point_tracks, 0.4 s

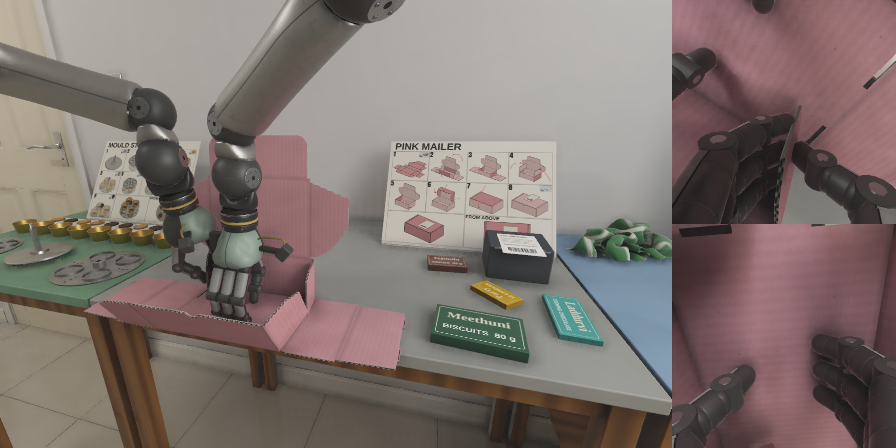R -165 144 603, -4 95 31, -28 29 -92, 45, tips 0 -32 145, 23 30 147, 0 31 147, -23 31 147. L -246 99 659, 16 86 48, -96 26 -14, 0, tips 0 13 141, 23 -1 146, 0 -1 144, -23 -1 145. Base. Camera 1121, -2 -95 -31
0: (240.0, 240.8, 0.566)
1: (252.6, 294.4, 0.633)
2: (233.4, 312.8, 0.573)
3: (0.000, -0.032, 0.145)
4: (0.023, 0.030, 0.147)
5: (0.000, 0.031, 0.147)
6: (-0.023, 0.031, 0.147)
10: (187.3, 220.7, 0.601)
11: (204.9, 275.0, 0.657)
12: (215.1, 272.1, 0.660)
13: (0.000, 0.013, 0.141)
14: (0.023, -0.001, 0.146)
15: (0.000, -0.001, 0.144)
16: (-0.023, -0.001, 0.145)
base: (0.000, 0.000, 0.000)

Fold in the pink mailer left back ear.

0: (241.8, 248.5, 0.567)
1: (253.8, 300.0, 0.637)
2: (234.5, 319.8, 0.576)
3: (0.000, -0.034, 0.145)
4: (0.023, 0.035, 0.150)
6: (-0.023, 0.030, 0.147)
10: (187.7, 225.2, 0.605)
11: (204.8, 279.3, 0.659)
12: (215.0, 276.5, 0.662)
13: (0.000, -0.006, 0.132)
14: (0.023, 0.015, 0.136)
15: (0.000, 0.010, 0.138)
16: (-0.023, 0.013, 0.138)
